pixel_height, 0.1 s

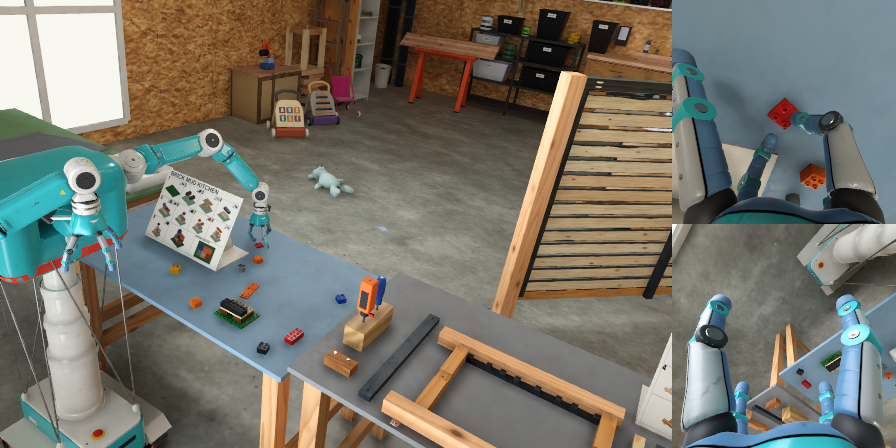R -528 707 1098, 0 100 0, 54 0 84, 126, tips 0 -73 123, 72 0 123, 0 72 123, -72 0 123. L -220 1091 1941, 0 100 -1, 88 0 47, 23, tips 0 18 123, 96 0 109, 0 -18 123, -95 0 110. Base. Camera 1129, 5 45 89, 99 -10 0

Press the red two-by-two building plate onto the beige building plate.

R092255422 L258241020500501499501t500500500m500500499r498500498 B500500500
